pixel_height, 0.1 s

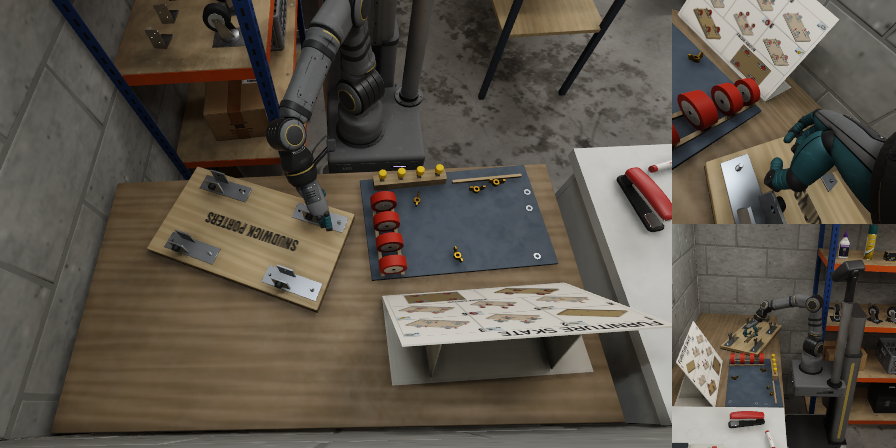R -61 784 402, 18 98 5, 22 1 -97, 15, tips 14 20 91, 14 59 91, 5 36 62. Base. Camera 890, -5 90 44, 100 5 0

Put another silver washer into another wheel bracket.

R363230107498498504500t500500500i500500500m500500500 B500500500
